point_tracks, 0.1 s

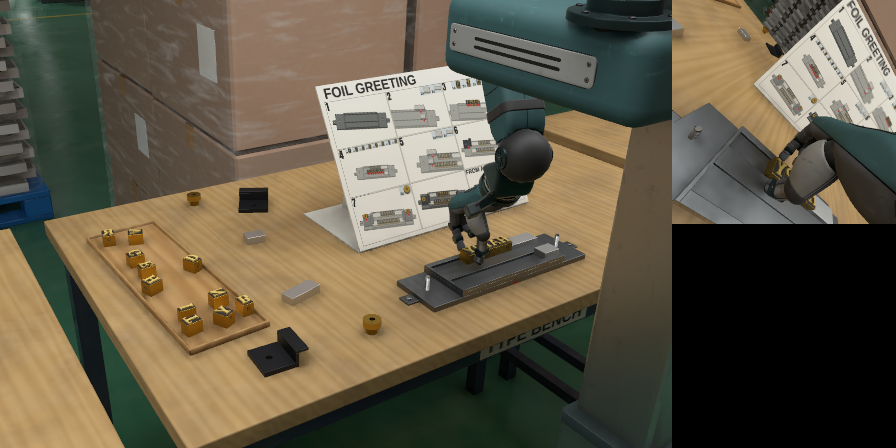R 223 44 1216, 11 87 48, -45 -39 80, 20, tips 15 23 125, 15 71 126, 6 43 74. Base. Camera 1450, 1 -90 -43
0: (467.3, 184.8, 1.158)
1: (476.0, 254.3, 1.200)
2: (461.8, 244.3, 1.232)
3: (0.015, 0.023, 0.125)
4: (0.015, 0.071, 0.126)
5: (0.006, 0.043, 0.074)
base: (0.000, 0.000, 0.000)

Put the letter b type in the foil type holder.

0: (466.9, 176.9, 1.151)
1: (476.1, 247.2, 1.192)
2: (460.9, 236.9, 1.226)
3: (0.015, 0.021, 0.125)
5: (0.006, 0.044, 0.074)
